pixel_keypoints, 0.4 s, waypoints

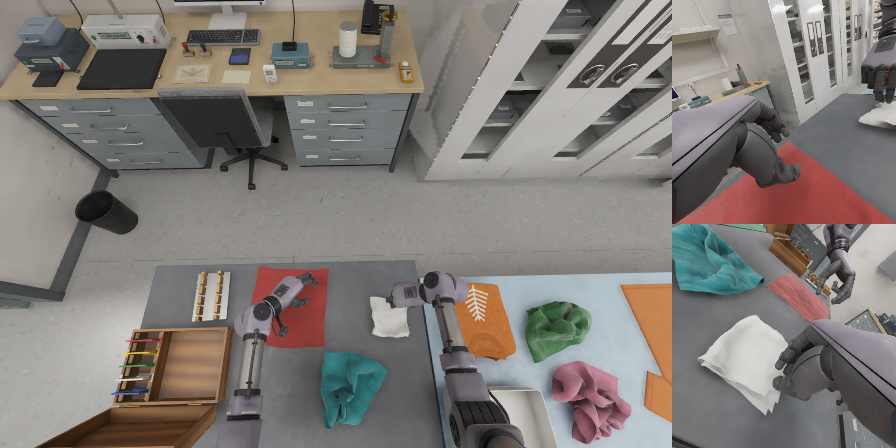R 216 277 898, -2 41 91, -100 2 -2, 10, tips 15 35 124, 22 60 126, 5 59 125, -11 41 63, -27 38 57. L -89 228 871, 47 27 84, -39 92 -8, 43, tips 15 -18 124, 23 -76 125, 5 -76 125, -11 -40 66, -27 -37 59. Base. Camera 1777, 0 -41 -91

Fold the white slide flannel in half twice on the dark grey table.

R576606507573613508556615504t500482499i502517499m500516500r500500503l500500502 L450596501468615500476585501t500500500i500500500m500500500r500500500l500500500 B500500500
